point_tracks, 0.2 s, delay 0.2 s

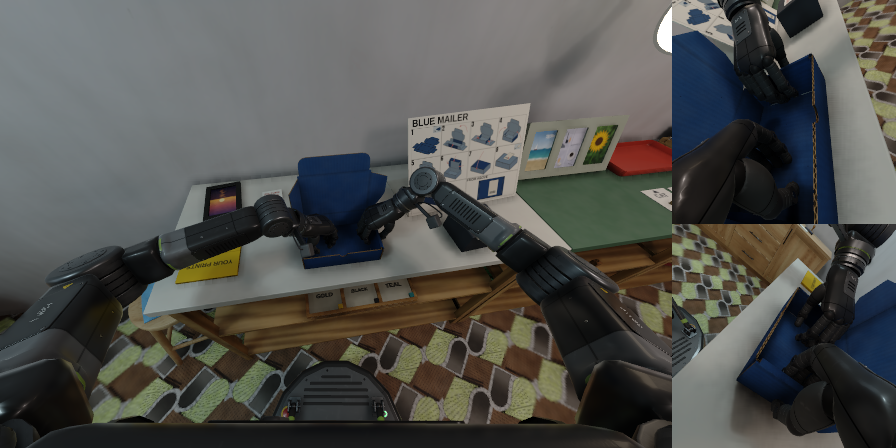R 115 46 669, -3 64 77, -99 9 -12, 14, tips 16 36 123, 21 65 124, 4 66 124, -12 65 121, -28 67 109. L -38 68 656, 1 63 77, -81 46 -37, 25, tips 15 -28 123, 21 -66 125, 4 -69 125, -12 -72 121, -28 -73 109. Base. Head 0 48. Camera 1384, 0 -64 -77
0: (381.0, 211.0, 0.577)
1: (378.8, 237.8, 0.671)
2: (367.8, 238.9, 0.667)
3: (0.016, 0.036, 0.123)
4: (0.021, 0.065, 0.124)
5: (0.004, 0.066, 0.124)
6: (-0.012, 0.065, 0.121)
7: (-0.028, 0.067, 0.109)
10: (319.6, 219.8, 0.564)
11: (315.8, 250.1, 0.648)
12: (328.5, 242.5, 0.665)
13: (0.015, -0.028, 0.123)
14: (0.021, -0.066, 0.125)
15: (0.004, -0.069, 0.125)
16: (-0.012, -0.072, 0.121)
17: (-0.028, -0.073, 0.109)
base: (0.000, 0.000, 0.000)
head: (0.002, 0.839)

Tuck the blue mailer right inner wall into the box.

0: (386.9, 210.0, 0.579)
1: (377.9, 237.6, 0.671)
2: (371.4, 237.8, 0.667)
3: (0.019, 0.065, 0.110)
4: (0.020, 0.052, 0.120)
5: (0.004, 0.059, 0.122)
6: (-0.012, 0.062, 0.120)
7: (-0.028, 0.065, 0.108)
10: (319.2, 222.5, 0.571)
11: (314.0, 252.9, 0.653)
12: (328.8, 244.1, 0.673)
13: (0.015, -0.023, 0.125)
14: (0.021, -0.070, 0.125)
15: (0.004, -0.071, 0.126)
17: (-0.028, -0.074, 0.109)
head: (0.003, 0.838)
